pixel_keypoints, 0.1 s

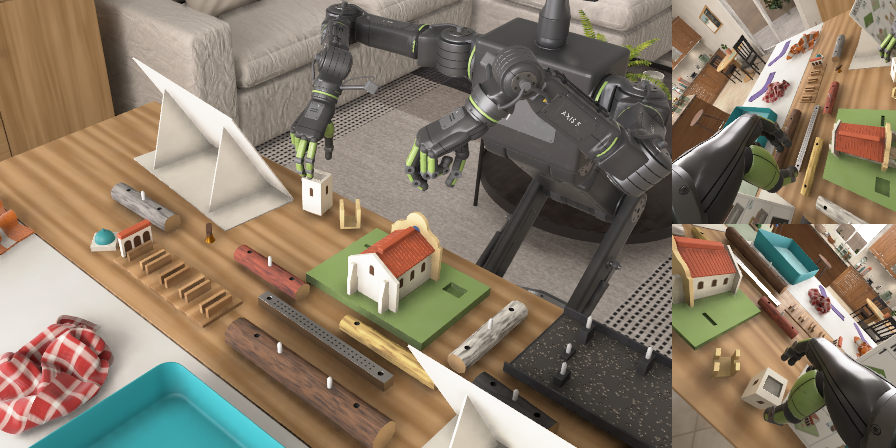R -40 -134 1764, 1 82 57, -50 49 -71, 76, tips 15 1 125, 23 92 125, 6 92 125, -10 40 66, -21 39 60. L 165 -72 1303, 0 82 58, 100 -3 4, 28, tips 15 -25 124, 24 -68 125, 7 -69 125, -10 -40 66, -21 -39 60. Base. Camera 1789, 0 -82 -57

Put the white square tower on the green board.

R480339503492398503470426503t500500500i500500500m500500500r500500500l500500499 L605336500614433500584434500t500500500i500500500m500501500r500500500l500500500
